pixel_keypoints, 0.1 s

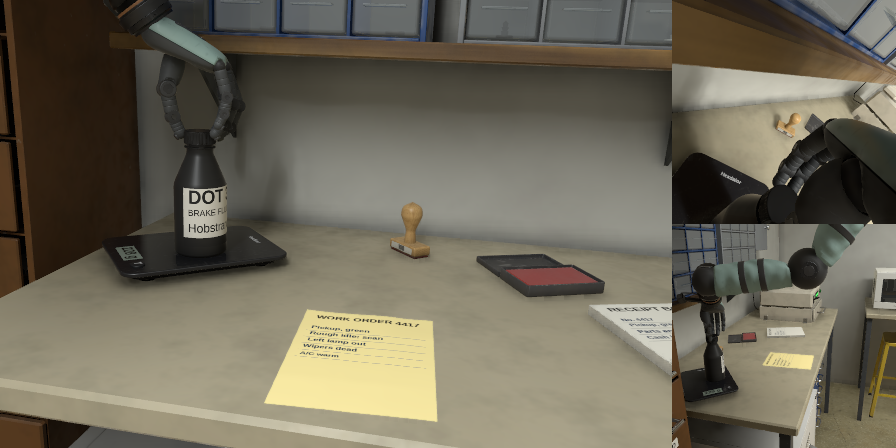R -176 -122 794, -4 97 25, 94 -4 33, 31, tips 15 24 124, 22 68 125, 5 72 126, -12 64 122, -32 66 109. Base. Camera 1170, 4 -97 -25

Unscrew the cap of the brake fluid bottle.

R361211500349356503377357497t503528491i499485496m500489497r500500500l500500500 B500500500
